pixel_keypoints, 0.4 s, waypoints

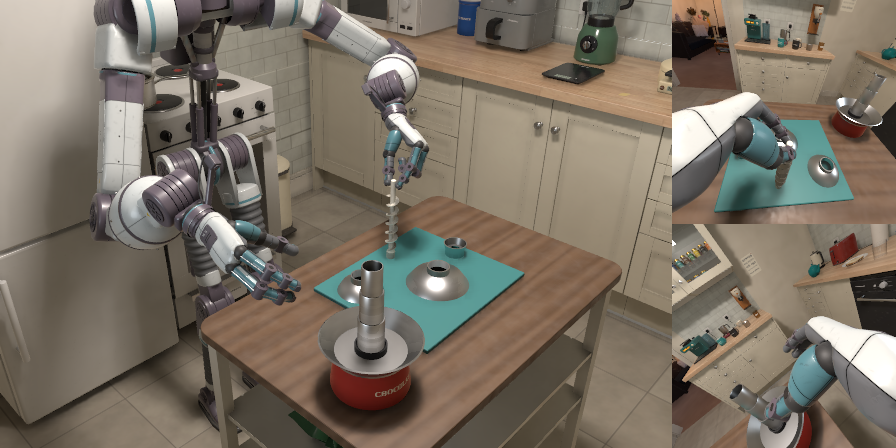R -82 75 1150, 89 37 26, 5 49 -87, 100, tips 21 -3 153, 30 118 155, 6 118 155. L 143 -106 1612, -33 94 -4, -83 -27 48, 0, tips 29 -48 154, 31 -76 156, 9 -54 93. Base. Camera 929, -1 -87 -49

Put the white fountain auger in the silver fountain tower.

R388526500453537498452592502t500501500i500500500m500500500 L575347488554416488561419488t501494498i501504500m500500500
